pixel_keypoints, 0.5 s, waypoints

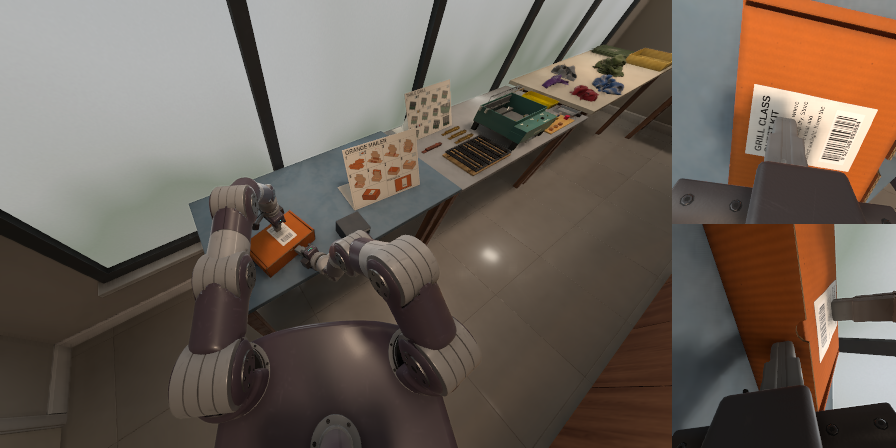R -155 107 936, -67 -23 70, -31 -77 -56, 0. L -251 18 961, -1 54 84, 74 57 -35, 0. Base. Camera 871, 0 -60 -80

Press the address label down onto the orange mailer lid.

R480551500463539500461534500 L446490482453520475450517476 B500500500
